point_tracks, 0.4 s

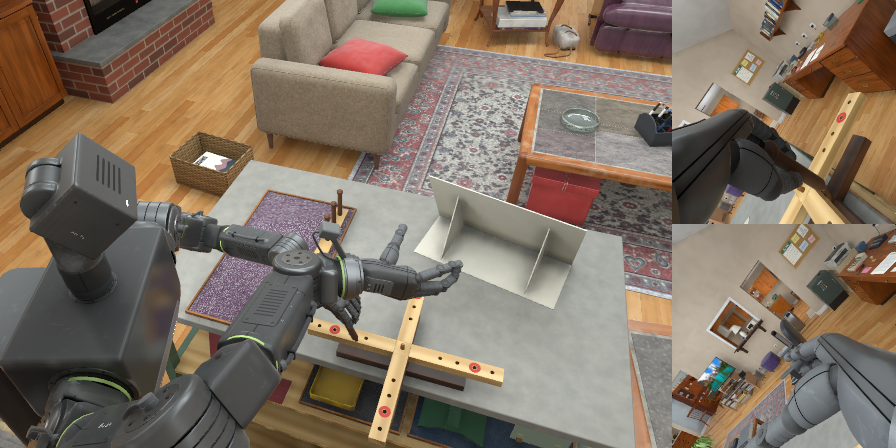R 136 36 788, 67 -50 55, 74 56 -39, 81, tips 13 -10 103, 18 89 104, 3 90 105, -11 90 102, -24 88 86. L 25 216 1184, 40 73 56, -67 -18 72, 8, tips 13 -27 105, 18 -50 106, 4 -46 105, -10 -42 102, -24 -44 92. Base. Camera 1165, -1 -73 -68
0: (376.6, 293.9, 0.722)
1: (400.7, 228.1, 0.808)
2: (455.4, 267.2, 0.769)
3: (0.013, -0.010, 0.103)
4: (0.018, 0.089, 0.104)
5: (0.003, 0.090, 0.105)
6: (-0.011, 0.090, 0.102)
7: (-0.024, 0.088, 0.086)
10: (324.0, 284.8, 1.118)
11: (342.0, 318.6, 1.195)
12: (350.8, 322.5, 1.174)
13: (0.013, -0.027, 0.105)
14: (0.018, -0.050, 0.106)
15: (0.004, -0.046, 0.105)
16: (-0.010, -0.042, 0.102)
17: (-0.024, -0.044, 0.092)
base: (0.000, 0.000, 0.000)

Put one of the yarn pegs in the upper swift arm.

0: (376.8, 294.0, 0.722)
1: (400.8, 228.2, 0.808)
2: (455.6, 267.2, 0.769)
10: (361.2, 322.3, 1.042)
11: (368.5, 360.5, 1.115)
12: (375.2, 365.2, 1.101)
13: (0.013, -0.031, 0.104)
14: (0.018, -0.046, 0.105)
16: (-0.010, -0.043, 0.103)
17: (-0.023, -0.045, 0.092)
